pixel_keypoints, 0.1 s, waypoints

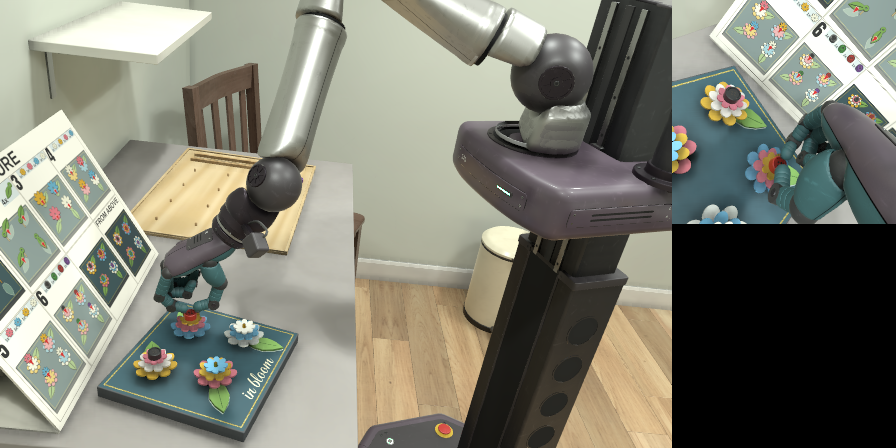R -217 131 870, -11 87 47, -98 -2 -20, 0, tips 17 35 106, 18 56 109, 6 44 74, -10 40 66, -21 39 59. Base. Camera 1429, 11 -87 -48

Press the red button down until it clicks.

R353532503363635504346635503t500502499i500495498m500500500r500500499l500499499 B500500500
